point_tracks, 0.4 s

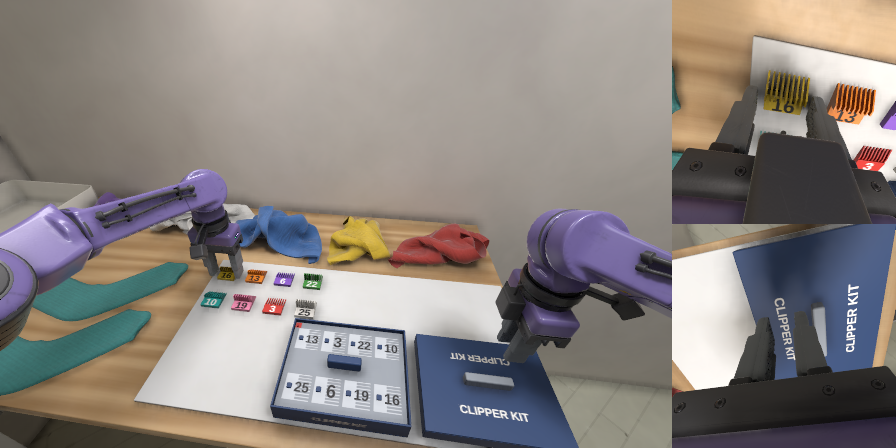R 278 191 464, 0 81 59, -13 58 -80, 23. L -257 106 687, 0 81 59, 99 8 -10, 51. Base. Camera 521, 0 -81 -59
0: (542.8, 293.4, 0.393)
1: (506.7, 332.3, 0.481)
2: (516.1, 357.0, 0.447)
10: (212.4, 227.6, 0.616)
11: (239.6, 270.1, 0.683)
12: (210.4, 267.2, 0.691)
base: (0.000, 0.000, 0.000)

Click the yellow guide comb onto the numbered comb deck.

0: (542.6, 293.3, 0.394)
1: (506.6, 332.3, 0.481)
2: (516.0, 357.0, 0.447)
10: (213.4, 230.7, 0.621)
11: (240.3, 272.6, 0.688)
12: (211.3, 269.6, 0.696)
